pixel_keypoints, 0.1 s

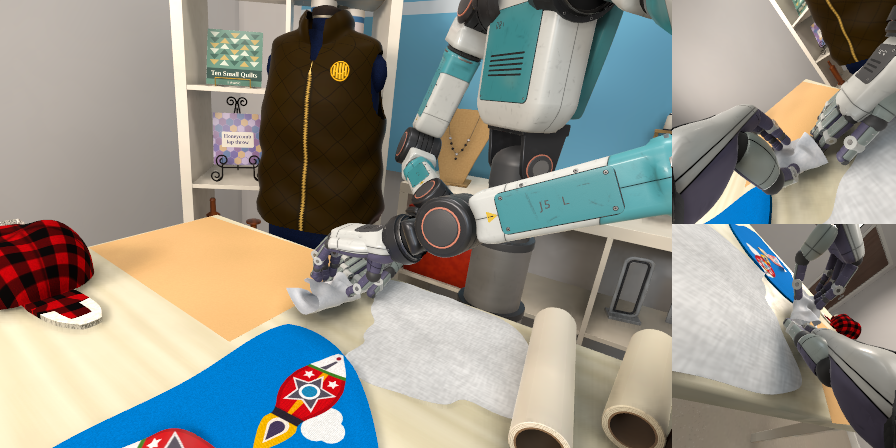R 70 140 754, -25 92 29, -79 -2 -61, 26, tips 55 104 75, 27 140 92, 4 150 97, -18 142 92, -39 120 81. L 8 87 631, -34 79 52, 72 57 -40, 30, tips 15 -25 122, 21 -70 123, 4 -71 123, -13 -71 120, -27 -71 107. Camera 1122, 6 -94 -32

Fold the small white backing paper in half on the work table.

R554525501542610497530614510t500500500i500500500m501492509r500500500l500500500 L532491501515597501492567501t500501500i500499500m499500500r500500500l500500500
